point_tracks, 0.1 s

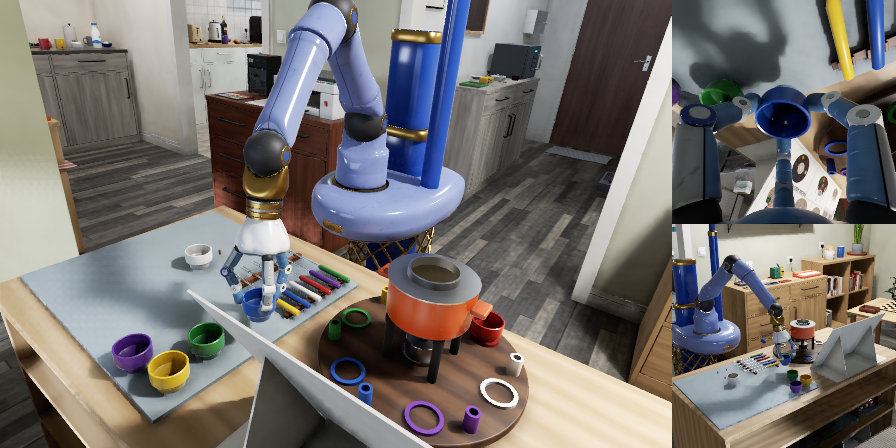R -133 130 742, -9 97 24, 99 12 -11, 51, tips 0 -35 146, 29 17 146, -28 16 146. Base. Camera 531, 6 -90 -44
0: (262.0, 231.7, 0.712)
1: (238.9, 295.3, 0.746)
2: (278.6, 301.0, 0.738)
3: (0.000, -0.035, 0.146)
4: (0.029, 0.017, 0.146)
5: (-0.028, 0.016, 0.146)
base: (0.000, 0.000, 0.000)

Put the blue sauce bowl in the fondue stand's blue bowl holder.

0: (261.7, 231.6, 0.712)
1: (242.9, 295.7, 0.745)
2: (274.1, 300.2, 0.739)
3: (0.000, -0.024, 0.143)
4: (0.015, 0.010, 0.141)
5: (-0.015, 0.008, 0.141)
base: (0.000, 0.004, 0.000)
